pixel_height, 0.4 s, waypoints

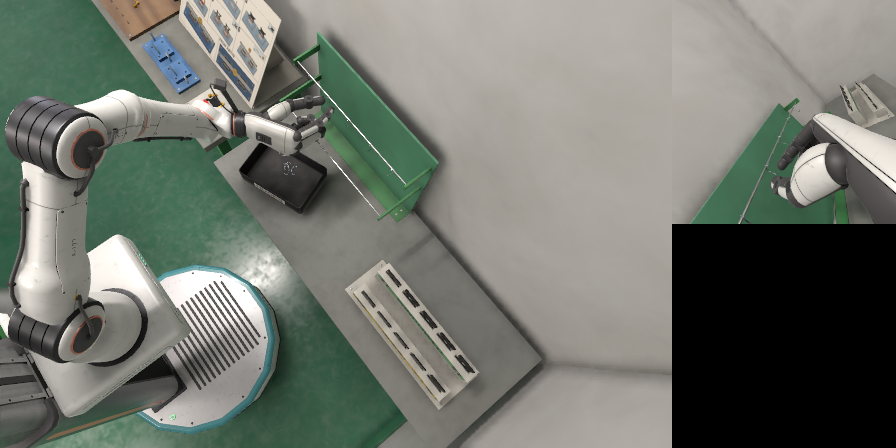R -28 903 562, 79 15 60, 61 -1 -79, 3, tips 22 48 177, 23 84 179, 8 62 106, -14 58 94, -30 56 84. Base. Camera 1186, 0 96 28, 100 0 0

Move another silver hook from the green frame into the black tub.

R324105285500500500499t500502500i500498500m500500500r500500499l500500500
